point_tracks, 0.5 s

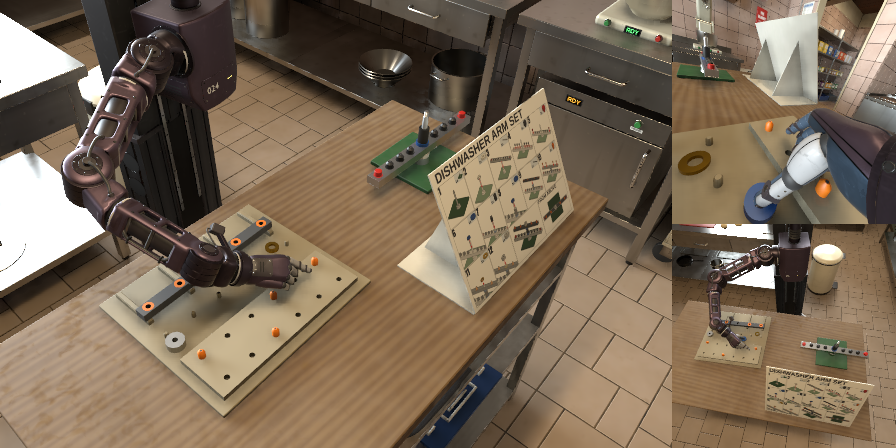R -102 97 1190, 23 29 93, 97 -13 -20, 59, tips 12 -10 103, 12 87 105, 5 37 62, -8 34 55, -18 32 50. Base. Camera 913, 1 -73 -68
0: (263.9, 257.4, 1.079)
1: (265.5, 273.6, 1.198)
2: (303.2, 269.3, 1.182)
3: (0.012, -0.010, 0.103)
4: (0.012, 0.087, 0.105)
5: (0.005, 0.037, 0.062)
6: (-0.008, 0.034, 0.055)
7: (-0.018, 0.032, 0.050)
base: (0.000, 0.000, 0.000)

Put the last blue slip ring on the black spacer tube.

0: (255.2, 248.8, 1.086)
1: (257.7, 265.6, 1.206)
2: (295.0, 261.2, 1.190)
3: (0.012, -0.010, 0.104)
4: (0.012, 0.088, 0.104)
6: (-0.008, 0.035, 0.055)
